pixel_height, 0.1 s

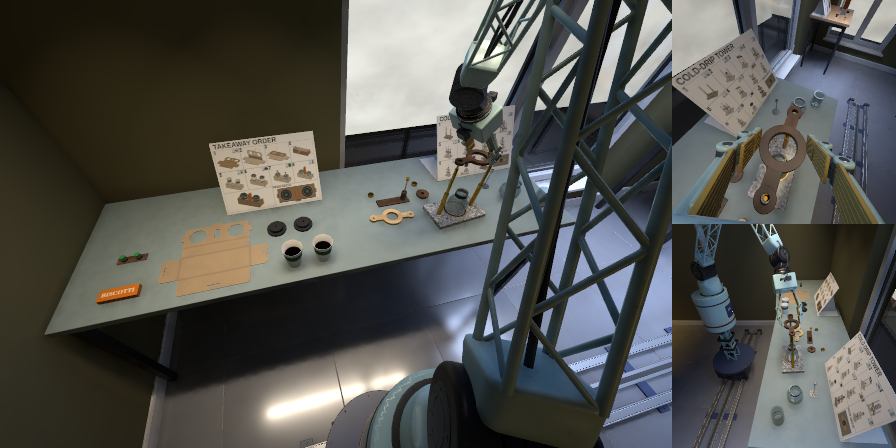R 515 538 818, 53 79 32, 53 0 -85, 86. Base. Camera 847, 0 75 66, 100 0 0

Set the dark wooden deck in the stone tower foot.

R479153300500500500491 B500500500
